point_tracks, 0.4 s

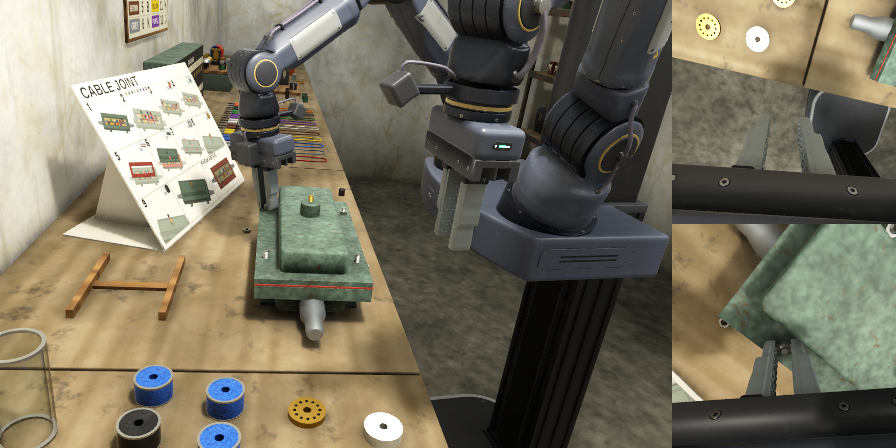R -121 -41 961, 5 92 40, 79 21 -57, 12. L 123 8 568, -10 92 38, -24 -39 89, 26. Base. Camera 427, 9 -92 -38
0: (259.7, 133.4, 0.913)
1: (260.0, 198.3, 0.970)
2: (273.2, 201.7, 0.952)
10: (474.7, 116.3, 0.523)
11: (443.1, 221.7, 0.589)
12: (461.8, 239.3, 0.548)
base: (0.000, 0.000, 0.000)

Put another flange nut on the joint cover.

0: (258.8, 134.0, 0.913)
1: (256.4, 198.0, 0.974)
2: (274.9, 203.4, 0.945)
10: (474.4, 116.2, 0.523)
11: (442.9, 221.7, 0.589)
12: (461.6, 239.2, 0.548)
